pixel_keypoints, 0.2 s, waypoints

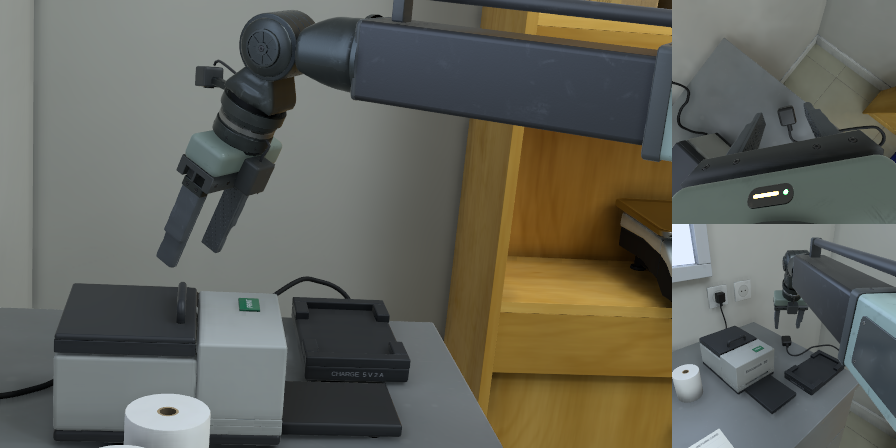R -160 24 1197, -41 80 43, 53 -18 83, 68. Camera 455, 8 -96 -27

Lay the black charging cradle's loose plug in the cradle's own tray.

R396431505330573505380548505
